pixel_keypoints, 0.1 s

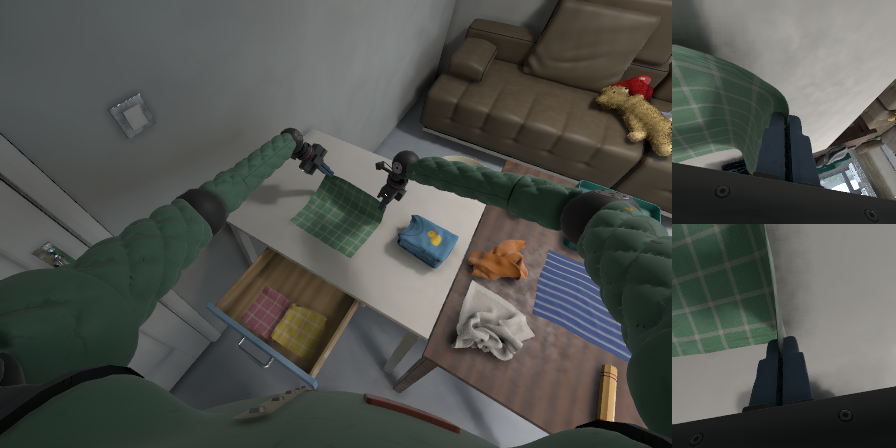R 172 -65 1093, -23 59 77, 59 -54 59, 2. L -25 -202 1174, 65 45 61, 53 -84 6, 2. Base. Head 6 53. Camera 1688, 0 -59 -81

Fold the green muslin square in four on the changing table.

R558440502545474505546472499 L472396503495418503490429503 B500500500
